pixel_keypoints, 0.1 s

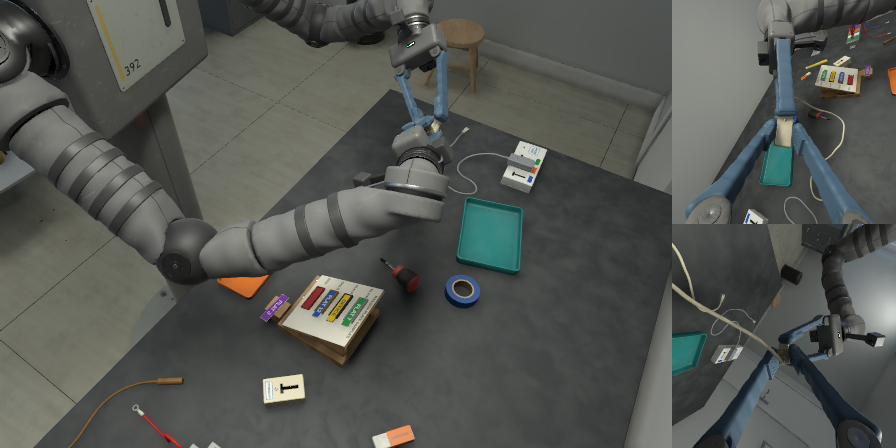R 160 -160 858, 23 -49 84, -52 -79 -32, 15. L 169 -191 886, 12 96 -25, -76 25 60, 24. Camera 792, 1 -64 -77

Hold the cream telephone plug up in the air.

R584400500593368497588353503 L582253500588343492597337508
